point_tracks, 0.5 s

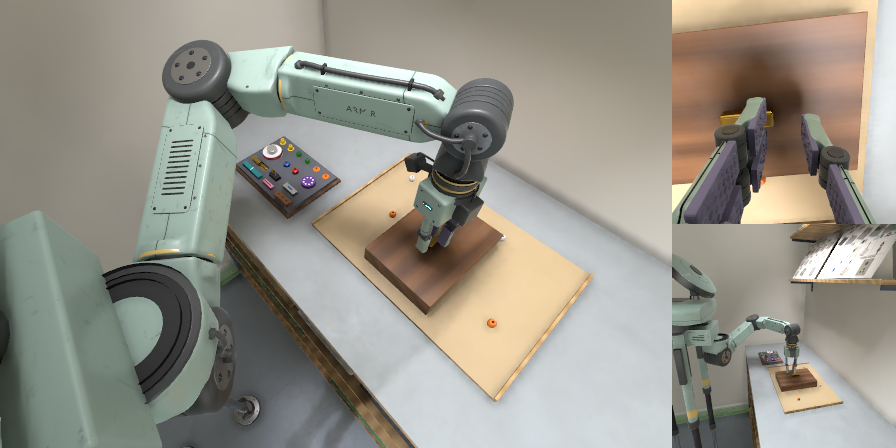R 167 24 570, 3 58 82, -82 48 -31, 27. Base. Camera 587, -3 -58 -81
0: (447.8, 191.8, 0.472)
1: (439.9, 230.2, 0.577)
2: (420.5, 243.3, 0.563)
base: (0.000, 0.000, 0.000)

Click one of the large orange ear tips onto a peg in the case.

0: (521.7, 250.5, 0.424)
1: (498.9, 281.1, 0.529)
2: (479.3, 296.9, 0.514)
